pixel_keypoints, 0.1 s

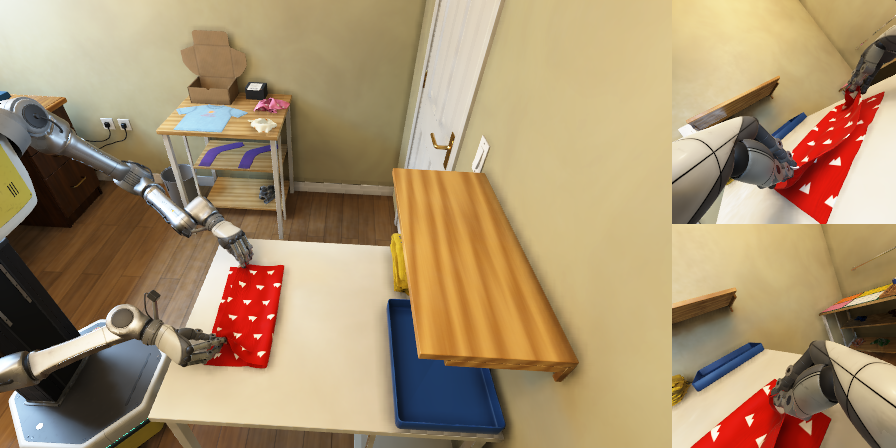R -308 310 938, 78 13 62, 49 49 -72, 0, tips 18 48 133, 26 55 136, 6 50 135, -11 47 129. L -305 124 1172, 43 86 29, -68 9 73, 0, tips 19 -53 133, 28 -61 138, 8 -54 137, -11 -52 131. Base. Camera 1697, 4 -75 -65

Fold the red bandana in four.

R332680506379671504381679504t505535480i492474487m499488492r500500500 L386510504t504465479i492529486m497515492r500499500 B500500500
